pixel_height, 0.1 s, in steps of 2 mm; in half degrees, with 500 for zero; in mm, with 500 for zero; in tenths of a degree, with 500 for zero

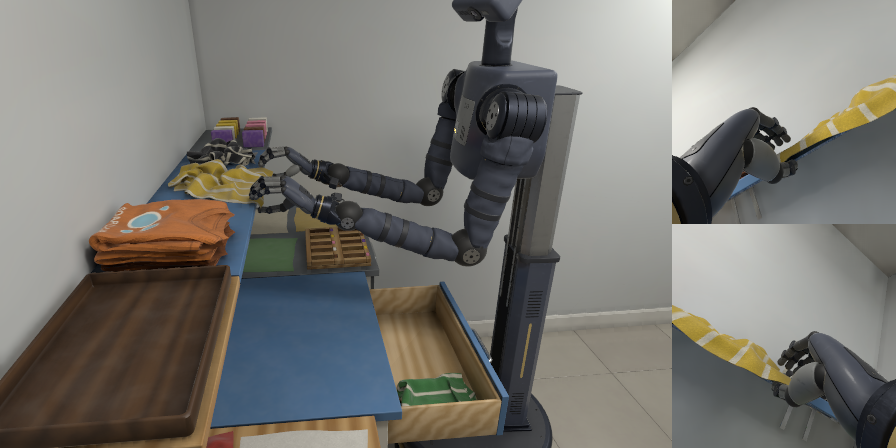R -216 406 1314, -93 31 -18, -30 -95 -6, 26, tips 15 27 124, 21 68 125, 4 70 125, -13 66 121, -27 69 109. L -198 404 1062, -95 31 2, 31 95 -1, 30, tips 15 -23 125, 21 -66 126, 4 -69 125, -13 -67 122, -28 -68 109. Base. Camera 1556, -1 41 91, 100 2 0

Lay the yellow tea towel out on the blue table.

R266168576500500500494t500502501i500496500m500495500r500497500l500496500 L259198577500500500491t500494500i500504500m500504500r500505500l500504500 B500500500
